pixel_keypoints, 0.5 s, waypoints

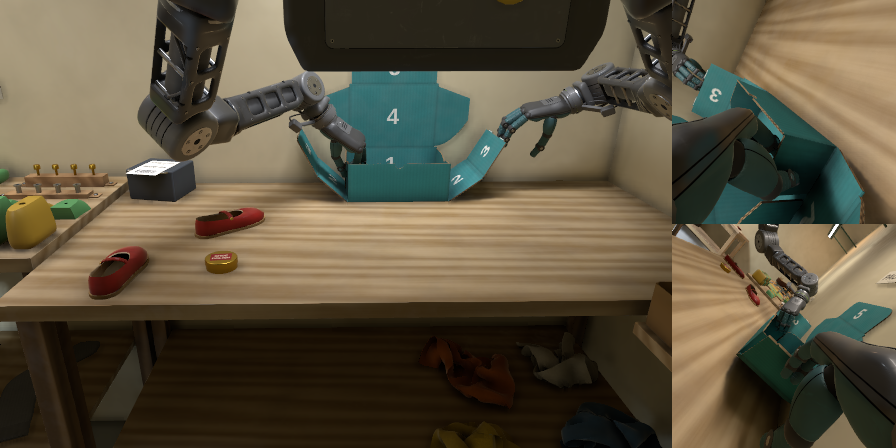R 442 -186 1215, -34 79 51, -94 -28 -20, 68, tips 14 5 124, 21 88 125, 4 88 125, -12 89 121. L 27 -126 1217, 0 71 70, -98 -15 15, 0, tips 21 -43 123, 22 -55 126, 3 -51 124, -12 -48 121. Base. Camera 397, 0 -93 -37

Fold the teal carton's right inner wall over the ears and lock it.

R709336510692409509664391508t500500500i500501500m500499500r500500500 L511359502506421502514422502t498469483i498521490m501507496r501503499 B500500500
